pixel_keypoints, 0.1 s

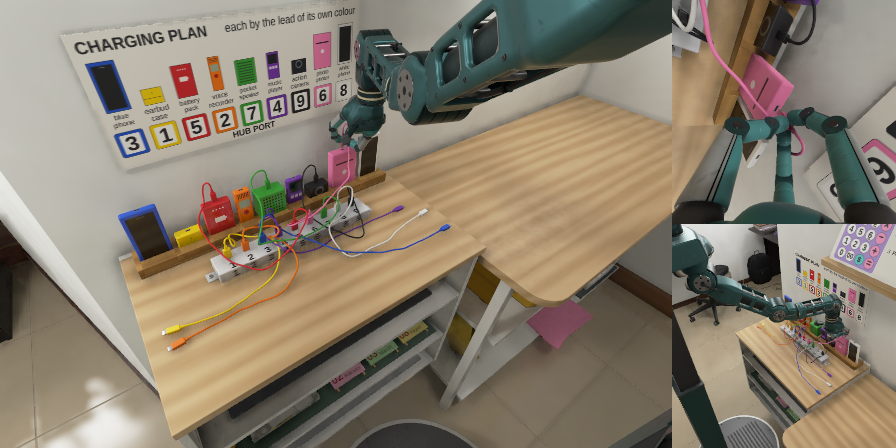R 22 -209 882, -36 28 89, -44 -89 10, 2, tips 0 -2 146, 11 6 151, -11 6 151. Base. Camera 592, 1 -74 -67

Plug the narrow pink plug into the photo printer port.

R528336504511383503505367504t500509494i475486482m525485482 B500500500
